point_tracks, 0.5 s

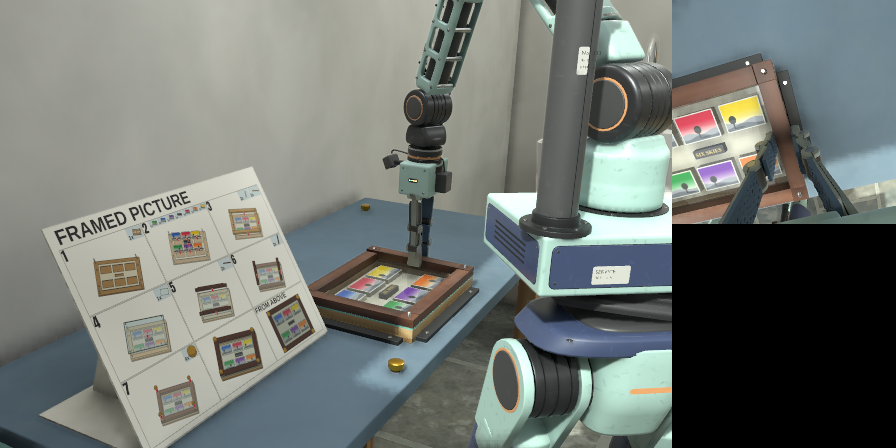R 159 55 1426, -3 96 29, 49 -24 84, 23. Base. Camera 516, 2 -96 -29
0: (421.5, 191.4, 1.391)
1: (413.1, 254.9, 1.408)
2: (422.0, 248.8, 1.444)
base: (0.000, 0.000, 0.000)

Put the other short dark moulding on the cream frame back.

0: (420.8, 192.8, 1.392)
1: (414.2, 255.6, 1.413)
2: (420.9, 251.0, 1.440)
